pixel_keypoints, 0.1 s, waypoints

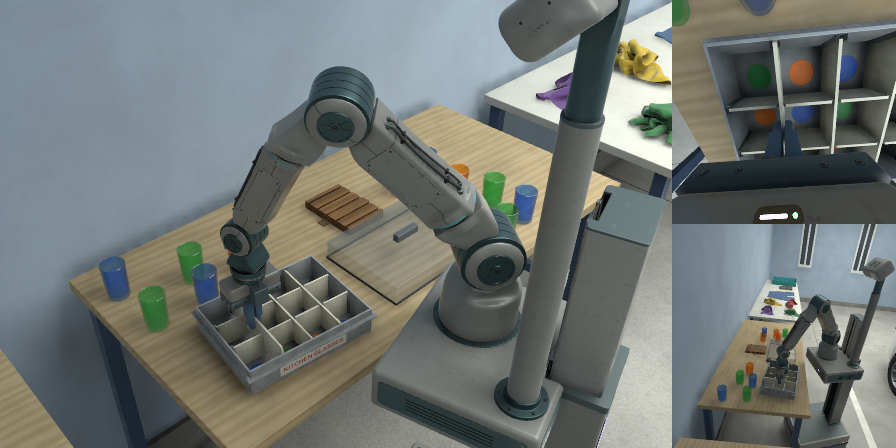R -166 196 1444, 1 81 59, 81 -35 47, 3. Base. Camera 1076, -1 -81 -59

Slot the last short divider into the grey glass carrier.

R415587508415656509423651507 B500500500
